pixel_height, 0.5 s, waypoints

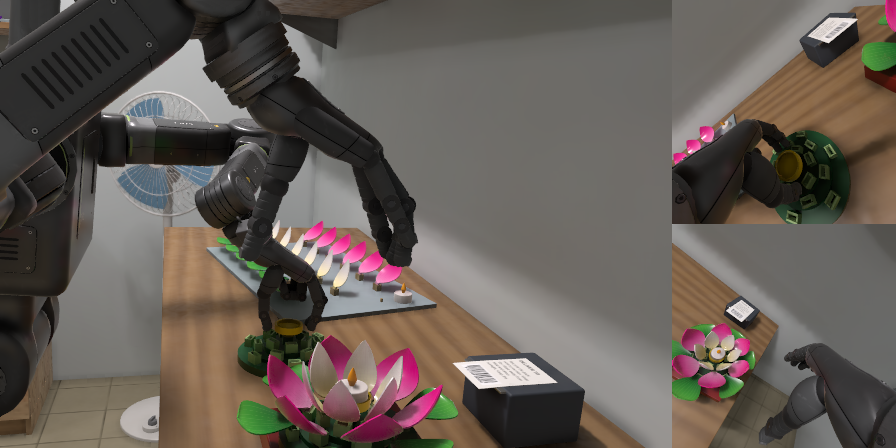R -3 123 493, 0 100 0, 97 0 25, 96, tips 15 -12 123, 21 106 124, 4 106 125, -13 107 122, -28 104 102. L -53 361 937, 0 100 -1, -96 0 -28, 55, tips 15 -12 124, 24 -81 125, 6 -82 125, -10 -40 66, -22 -39 59. Base. Camera 425, 1 21 98, 100 -6 0

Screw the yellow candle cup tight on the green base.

R322245302500500500500 L288321064501482500484t500492500i499509500m500509500r500500499l500500500 B500500500
